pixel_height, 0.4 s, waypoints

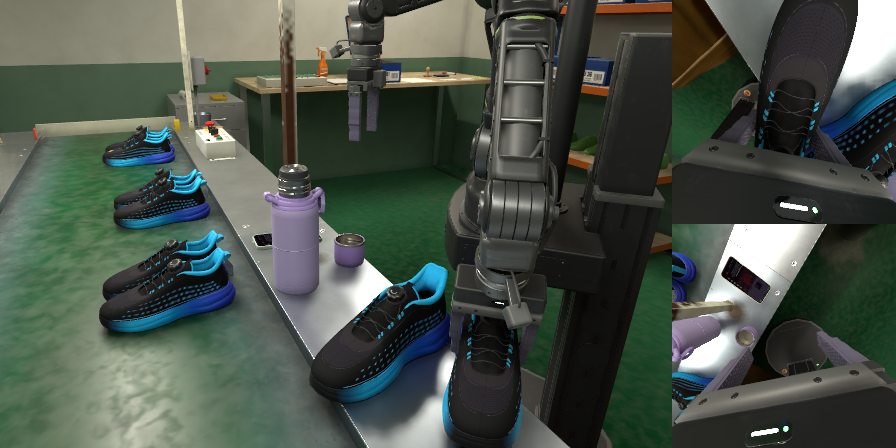R 67 228 1148, 0 100 0, 37 0 93, 110. L 227 437 601, 10 94 32, -95 0 30, 81. Camera 500, 0 38 93, 100 -1 0

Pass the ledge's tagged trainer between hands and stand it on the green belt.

R361131268501486504500 L491301140500504500490
